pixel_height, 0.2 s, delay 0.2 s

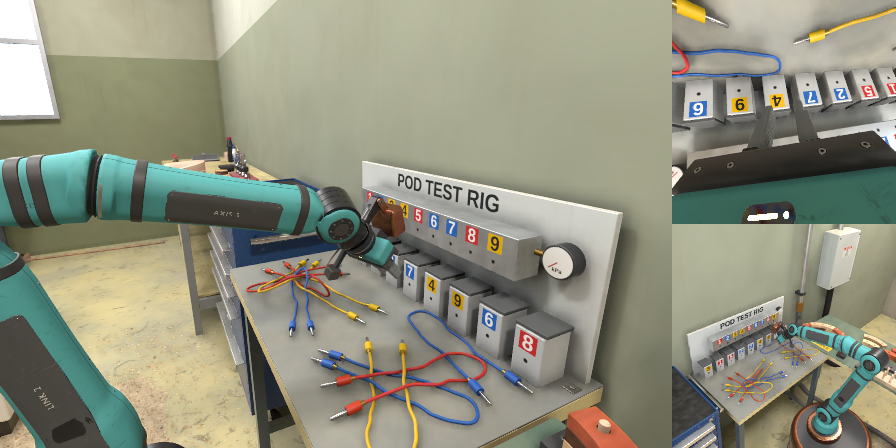R 111 334 767, 53 71 47, -66 0 75, 27. Camera 479, -1 28 96, 100 2 0

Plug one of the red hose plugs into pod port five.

R403279105499490501489
